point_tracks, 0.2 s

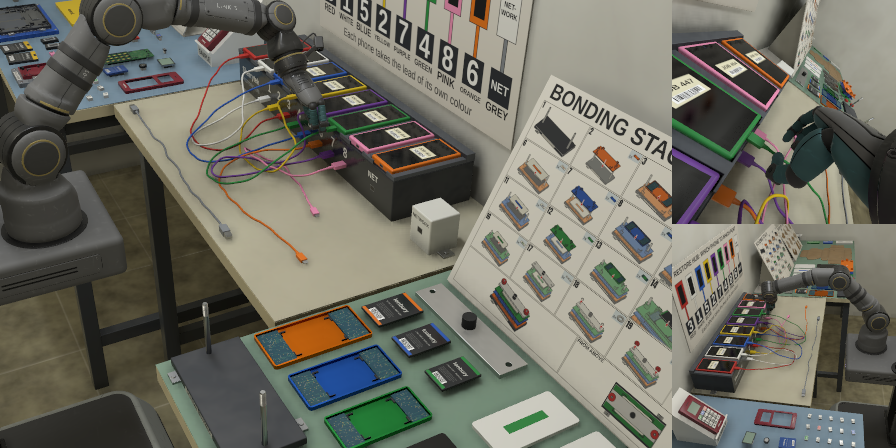R -36 -182 1598, 14 80 59, 39 50 -77, 10, tips 14 23 90, 14 56 91, 6 36 62. Base. Camera 802, 2 -84 -54
0: (306.1, 71.6, 1.527)
1: (313.1, 124.9, 1.609)
2: (319.0, 131.5, 1.586)
3: (0.014, 0.023, 0.090)
4: (0.014, 0.056, 0.091)
5: (0.006, 0.036, 0.062)
base: (0.000, 0.000, 0.000)

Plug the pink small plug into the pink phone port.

0: (288.8, 69.0, 1.513)
1: (299.2, 123.7, 1.593)
2: (301.4, 130.7, 1.567)
4: (0.014, 0.055, 0.091)
